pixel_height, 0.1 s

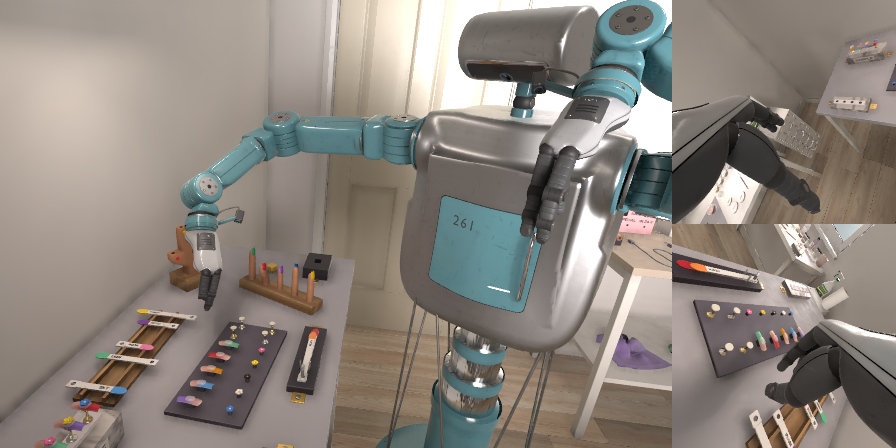R -229 451 733, -10 99 -4, 37 0 -93, 12, tips 15 28 125, 15 65 125, 7 44 74. L 256 139 455, 0 100 0, 63 0 78, 96, tips 15 12 123, 21 -106 124, 4 -106 125. Base. Camera 532, 3 35 94, 100 -7 0

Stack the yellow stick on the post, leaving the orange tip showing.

R192295081501518496500t500500500i500500500m500500500 L546214393 B500500500
